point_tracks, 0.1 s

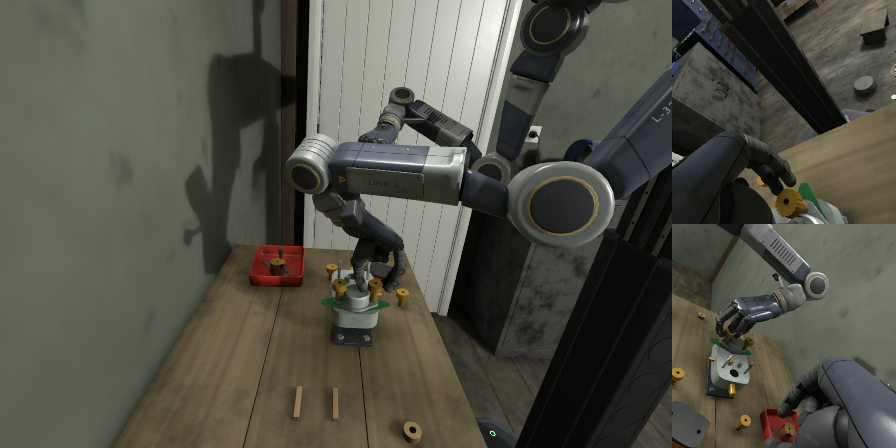R 96 -115 799, -20 97 12, -43 2 -90, 10, tips 15 29 125, 15 65 125, 6 43 74, -10 40 66, -21 39 59. L 68 104 571, -6 92 39, -96 5 -27, 28, tips 15 -25 124, 24 -68 125, 6 -69 125, -10 -41 64, -22 -39 59. Base. Camera 430, 6 -92 -39
0: (385.4, 126.4, 0.785)
1: (376.4, 176.6, 0.813)
2: (372.4, 175.2, 0.786)
3: (0.015, 0.029, 0.125)
4: (0.015, 0.065, 0.125)
5: (0.006, 0.043, 0.074)
6: (-0.010, 0.040, 0.066)
7: (-0.021, 0.039, 0.059)
10: (382.6, 219.0, 0.524)
11: (361.2, 283.9, 0.565)
12: (387.0, 281.3, 0.578)
13: (0.015, -0.025, 0.124)
14: (0.024, -0.068, 0.125)
15: (0.006, -0.069, 0.125)
16: (-0.010, -0.041, 0.064)
17: (-0.022, -0.039, 0.059)
base: (0.000, 0.000, 0.000)

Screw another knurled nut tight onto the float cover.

0: (385.4, 126.3, 0.785)
1: (376.3, 176.5, 0.813)
2: (372.4, 175.2, 0.786)
3: (0.015, 0.028, 0.125)
5: (0.006, 0.044, 0.074)
7: (-0.021, 0.038, 0.059)
10: (382.2, 218.8, 0.524)
11: (363.2, 286.3, 0.558)
12: (384.4, 278.7, 0.584)
16: (-0.010, -0.041, 0.065)
17: (-0.021, -0.039, 0.060)
